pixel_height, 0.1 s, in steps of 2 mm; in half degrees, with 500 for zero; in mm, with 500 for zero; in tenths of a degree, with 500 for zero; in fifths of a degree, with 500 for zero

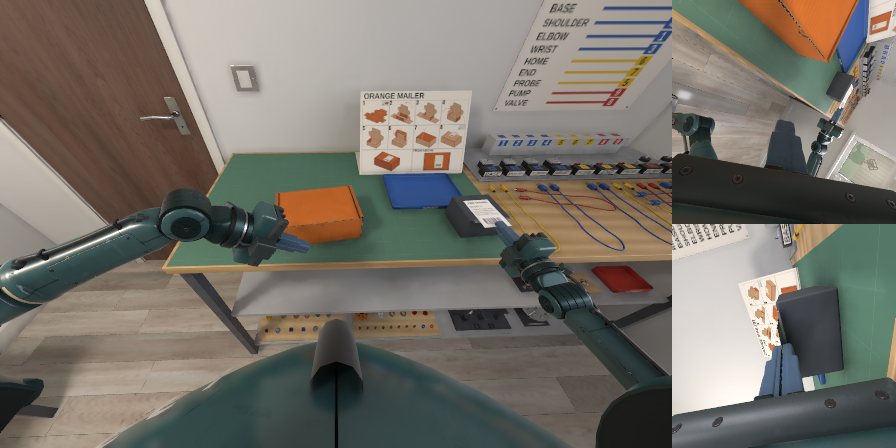R 437 427 417, -9 1 100, 0 100 -1, 0. L -69 358 293, 70 66 26, 60 -75 28, 0. Base. Head 0 45. Camera 1355, 0 71 71, 100 0 0

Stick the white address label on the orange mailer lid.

R501225467500500500501 L301245498500500500501 B500500500
